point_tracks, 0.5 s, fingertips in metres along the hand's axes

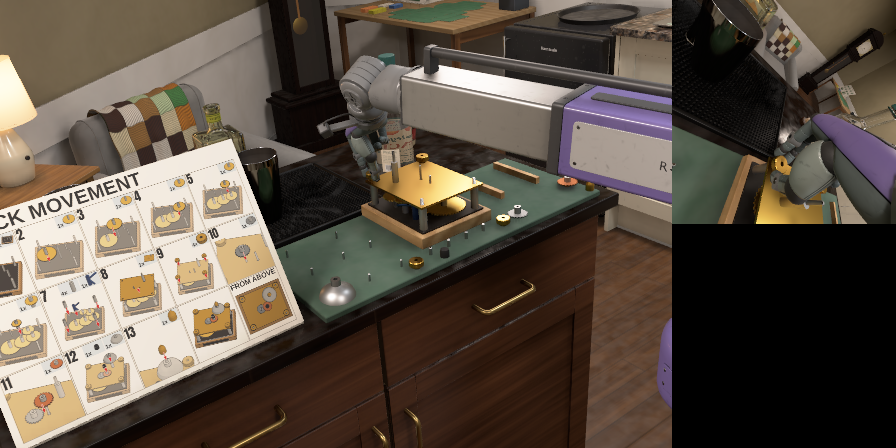R 66 -98 1279, 31 83 47, -27 -40 88, 17, tips 14 31 122, 23 63 123, 6 63 123, -8 29 65, -17 31 57. Base. Camera 599, -12 -89 -45
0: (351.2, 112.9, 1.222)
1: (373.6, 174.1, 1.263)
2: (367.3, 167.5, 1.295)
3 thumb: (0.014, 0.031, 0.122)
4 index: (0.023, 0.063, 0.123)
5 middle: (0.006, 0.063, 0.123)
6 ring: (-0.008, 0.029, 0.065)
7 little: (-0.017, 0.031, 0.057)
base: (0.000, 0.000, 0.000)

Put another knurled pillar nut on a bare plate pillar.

0: (351.6, 110.1, 1.239)
1: (367.8, 173.1, 1.271)
2: (372.7, 168.5, 1.288)
3 thumb: (0.016, 0.040, 0.119)
4 index: (0.023, 0.057, 0.122)
5 middle: (0.006, 0.057, 0.121)
6 ring: (-0.008, 0.029, 0.063)
7 little: (-0.016, 0.031, 0.057)
